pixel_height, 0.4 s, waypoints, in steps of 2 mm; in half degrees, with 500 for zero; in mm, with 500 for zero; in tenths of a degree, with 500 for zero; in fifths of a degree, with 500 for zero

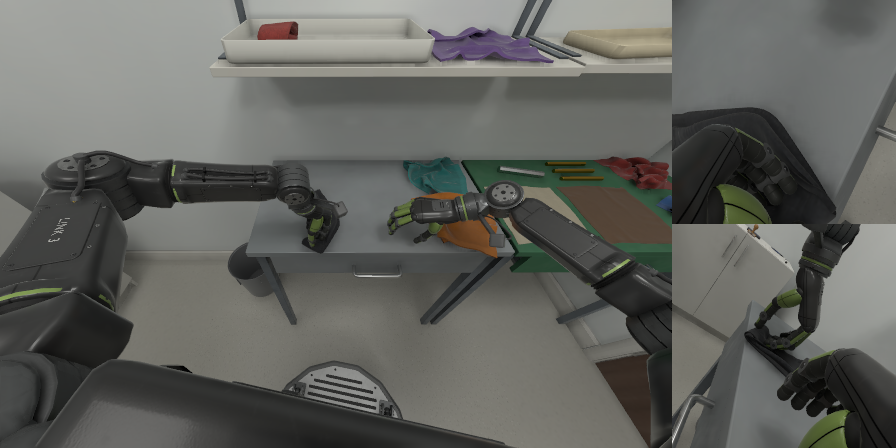R 183 472 359, -37 93 7, -91 -37 16, 62, tips 15 8 124, 21 85 126, 4 85 125, -13 86 121, -28 88 109. L -54 506 368, -16 95 -28, -46 -32 -83, 22, tips 15 -29 125, 21 -66 125, 4 -65 125, -13 -65 121, -28 -67 109. Base. Head 10 50. Camera 1303, 0 77 64, 100 0 0

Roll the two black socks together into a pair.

R404234415500500501501t500500500i500500500m500500500r500500500l500500500 L315245398509500495512t500506500i500491500m500494500r500494500l500494500 B501500500
